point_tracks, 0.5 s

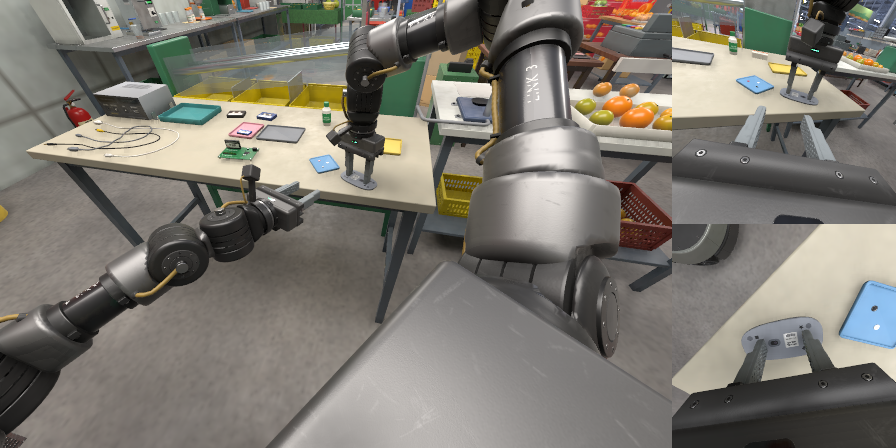R 61 -135 681, 0 71 71, -76 -46 45, 50. L -72 -76 567, 53 -45 72, 84 39 -38, 50. Camera 404, 0 -70 -71
0: (360.4, 132.1, 0.596)
1: (367.5, 178.8, 0.665)
2: (347.2, 169.5, 0.696)
10: (265.5, 211.6, 0.481)
11: (316.1, 195.3, 0.554)
12: (292.2, 185.1, 0.581)

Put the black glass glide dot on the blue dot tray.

0: (370.2, 128.3, 0.625)
1: (378.1, 169.7, 0.707)
2: (353.9, 168.2, 0.713)
10: (265.9, 211.3, 0.483)
11: (316.3, 195.2, 0.556)
12: (292.4, 185.0, 0.583)
